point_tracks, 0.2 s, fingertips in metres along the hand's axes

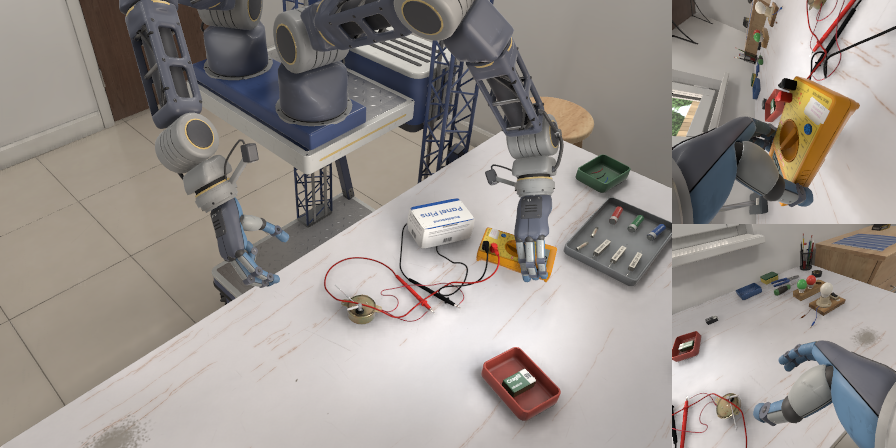R -92 51 902, 76 44 48, -20 86 -46, 58, tips 12 4 104, 20 75 105, 5 75 105, -9 34 55. L 348 65 1036, 32 83 46, 41 -56 72, 67, tips 7 1 104, 18 -81 107, 4 -76 105, -10 -77 102. Camera 791, -1 -76 -66
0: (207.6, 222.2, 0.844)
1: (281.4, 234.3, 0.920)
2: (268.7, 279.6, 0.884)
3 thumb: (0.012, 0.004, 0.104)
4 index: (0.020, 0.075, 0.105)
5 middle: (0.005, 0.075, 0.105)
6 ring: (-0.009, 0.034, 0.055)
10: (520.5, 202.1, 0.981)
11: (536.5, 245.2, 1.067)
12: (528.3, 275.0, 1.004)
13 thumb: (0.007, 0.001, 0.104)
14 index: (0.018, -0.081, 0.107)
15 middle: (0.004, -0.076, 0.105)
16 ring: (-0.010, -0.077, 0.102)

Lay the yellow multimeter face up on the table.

0: (207.4, 222.3, 0.844)
1: (281.3, 234.3, 0.920)
2: (268.5, 279.8, 0.884)
6 ring: (-0.009, 0.034, 0.056)
10: (520.3, 213.6, 1.001)
11: (538.9, 259.3, 1.076)
12: (530.0, 282.8, 1.025)
13 thumb: (0.011, -0.035, 0.100)
14 index: (0.017, -0.057, 0.108)
15 middle: (0.004, -0.067, 0.104)
16 ring: (-0.010, -0.072, 0.102)
